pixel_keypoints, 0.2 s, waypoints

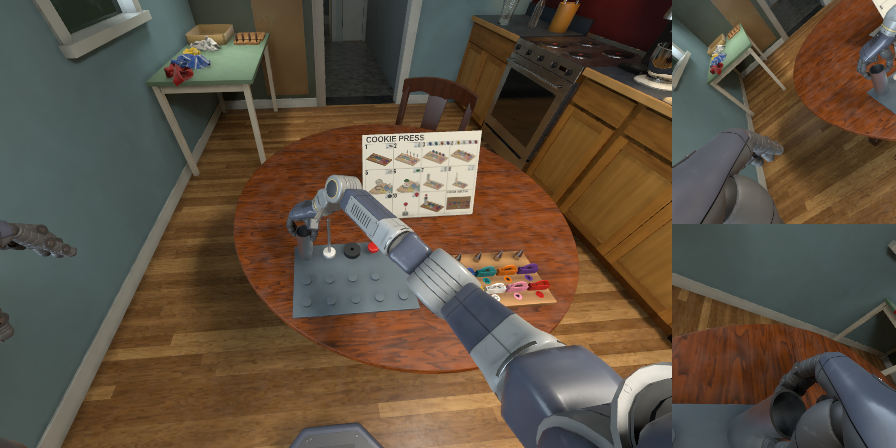R -96 32 805, -2 68 73, -90 -33 28, 40, tips 15 19 124, 24 74 125, 6 74 125, -9 40 63, -21 39 57. L -390 81 347, 0 68 73, 8 73 -68, 96, tips 15 12 123, 21 -106 124, 4 -106 125, -13 -107 122, -28 -104 102. Base. Camera 1472, 0 -68 -73

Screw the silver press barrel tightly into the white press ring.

R464466488473514492461506487t503528492i498485497m500485496r500500498l501501498 L119497499 B500500500
